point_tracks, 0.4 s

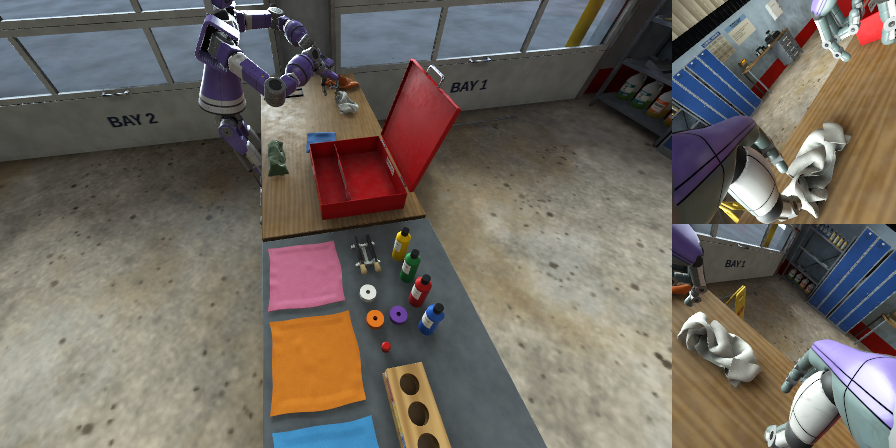R -28 -720 1532, 1 65 76, 95 -25 19, 28, tips 15 17 124, 15 76 126, 6 44 74, -10 40 66. L -40 -875 1690, 19 59 79, -92 -18 35, 18, tips 15 -23 124, 16 -70 126, 6 -43 74, -10 -40 66. Base. Camera 1734, -2 -64 -76
0: (329.3, 67.9, 1.440)
1: (325.8, 92.0, 1.527)
2: (334.0, 90.7, 1.536)
3: (0.015, 0.017, 0.124)
4: (0.015, 0.076, 0.126)
5: (0.006, 0.044, 0.074)
6: (-0.010, 0.040, 0.066)
10: (324.1, 57.1, 1.596)
11: (325.5, 78.1, 1.697)
12: (331.2, 78.1, 1.684)
13: (0.015, -0.023, 0.124)
14: (0.016, -0.070, 0.126)
15: (0.006, -0.043, 0.074)
16: (-0.010, -0.040, 0.066)
base: (0.000, 0.000, 0.000)

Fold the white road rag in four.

0: (329.5, 68.8, 1.437)
1: (326.1, 93.1, 1.523)
2: (334.1, 91.4, 1.534)
10: (324.8, 61.1, 1.595)
11: (328.4, 81.4, 1.696)
12: (333.1, 81.8, 1.677)
13: (0.014, -0.024, 0.124)
14: (0.015, -0.069, 0.125)
15: (0.006, -0.043, 0.075)
